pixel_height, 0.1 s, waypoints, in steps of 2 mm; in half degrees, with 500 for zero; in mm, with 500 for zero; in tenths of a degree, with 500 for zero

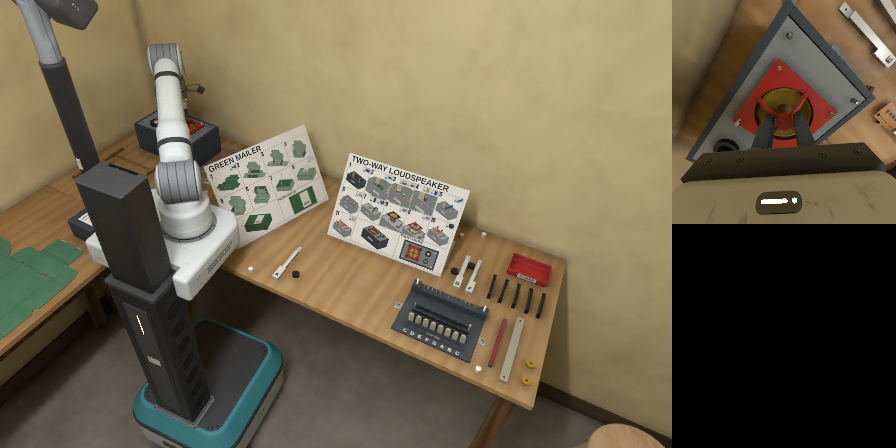R -564 1070 1718, -1 100 0, 28 0 -96, 26. Base. Camera 2012, 3 68 73, 100 -5 0

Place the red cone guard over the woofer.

R183123471500499500511 B500500500
